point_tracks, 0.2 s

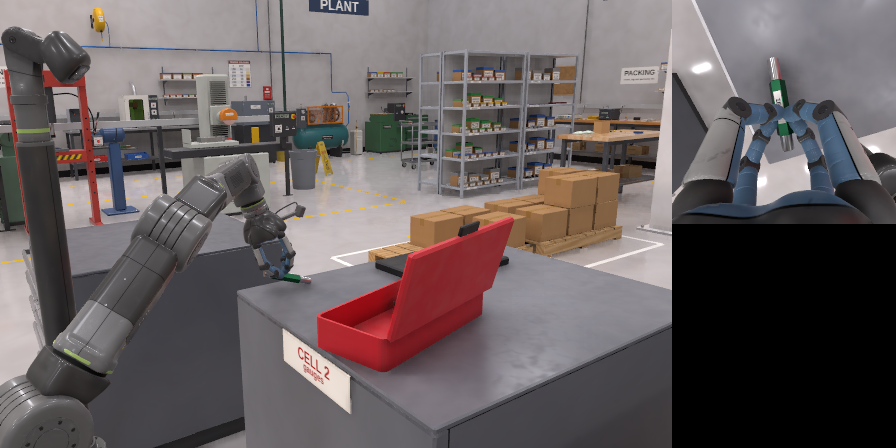R -127 110 1304, 35 89 29, -47 44 -77, 8, tips 0 -10 141, 8 1 141, 6 14 143, -18 -4 145. Camera 448, -2 -97 -23
0: (261.1, 224.5, 1.269)
1: (284.2, 266.9, 1.315)
2: (277.6, 273.0, 1.293)
3: (0.000, -0.010, 0.141)
4: (0.008, 0.001, 0.141)
5: (0.006, 0.014, 0.143)
6: (-0.018, -0.004, 0.145)

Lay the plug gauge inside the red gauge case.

0: (273.4, 213.6, 1.218)
1: (295.0, 258.5, 1.265)
2: (291.1, 263.0, 1.249)
3: (0.000, -0.009, 0.140)
4: (0.001, 0.000, 0.136)
5: (0.000, 0.003, 0.136)
6: (-0.003, 0.000, 0.137)
